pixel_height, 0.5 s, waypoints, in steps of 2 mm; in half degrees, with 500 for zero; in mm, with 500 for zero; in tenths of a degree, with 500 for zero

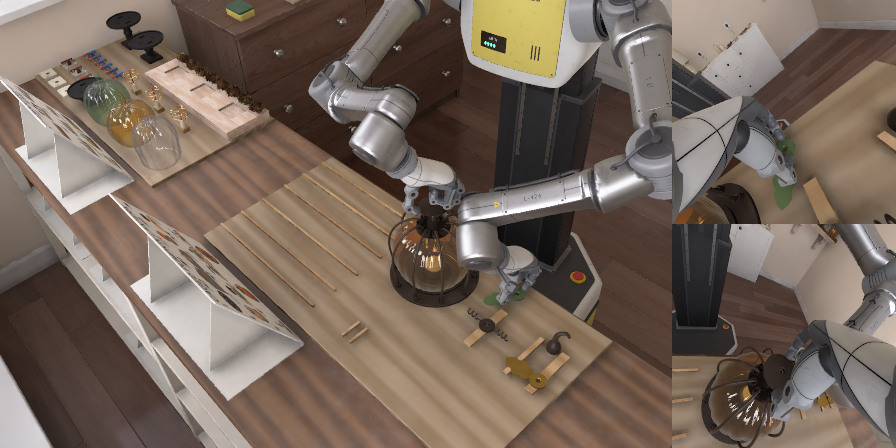R 104 911 983, 0 100 2, 99 0 11, 35, tips 14 16 126, 16 84 127, 7 48 68, -11 47 60. L 271 1106 908, 1 100 0, -81 1 -59, 14, tips 16 -30 123, 18 -73 124, 7 -47 80, -11 -43 71. Base. Camera 1903, -7 69 72, 99 10 0

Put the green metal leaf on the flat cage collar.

R433210492499499500485t499516497i502485497m500500500r500500500 L516293398500500500486t501493499i500505498m500500495r500499496 B500500500
